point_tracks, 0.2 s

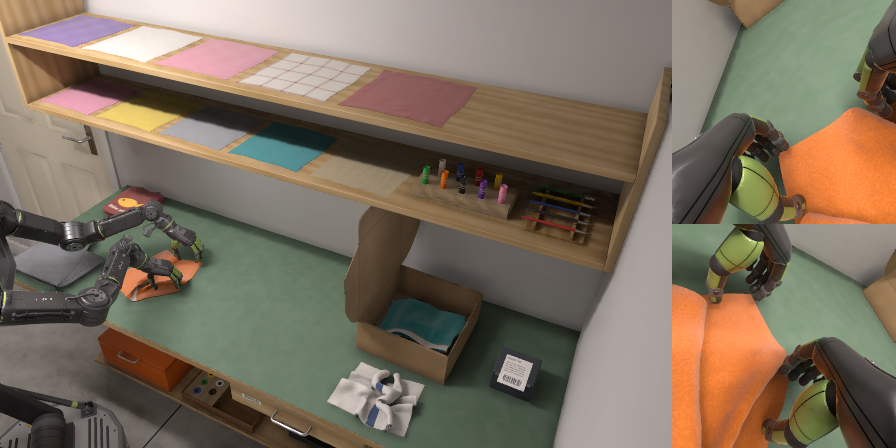R -604 214 2029, 2 82 58, 93 -22 28, 54, tips 15 12 124, 21 81 126, 4 82 126, -12 83 122, -28 84 109. L -555 129 2146, 3 83 56, -99 -7 15, 55, tips 15 -12 124, 21 -82 125, 4 -82 125, -13 -82 122, -28 -85 109. Base. Camera 1384, 0 -82 -58
0: (158.2, 256.8, 1.960)
1: (154.1, 285.9, 2.018)
2: (175.4, 280.7, 2.039)
3: (0.015, 0.012, 0.124)
4: (0.021, 0.081, 0.126)
5: (0.004, 0.082, 0.126)
6: (-0.012, 0.083, 0.122)
7: (-0.028, 0.084, 0.109)
10: (181.3, 231.1, 2.079)
11: (177.6, 256.7, 2.151)
12: (196.4, 258.1, 2.140)
13: (0.015, -0.012, 0.124)
14: (0.021, -0.082, 0.125)
15: (0.004, -0.082, 0.125)
16: (-0.013, -0.082, 0.122)
17: (-0.028, -0.085, 0.109)
base: (0.000, 0.000, 0.000)

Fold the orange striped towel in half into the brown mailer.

0: (158.1, 257.4, 1.961)
1: (154.1, 286.5, 2.020)
2: (175.3, 281.2, 2.041)
5: (0.004, 0.082, 0.125)
6: (-0.012, 0.082, 0.121)
7: (-0.028, 0.085, 0.109)
10: (181.4, 231.6, 2.080)
11: (177.7, 257.1, 2.153)
12: (196.5, 258.6, 2.141)
16: (-0.013, -0.083, 0.122)
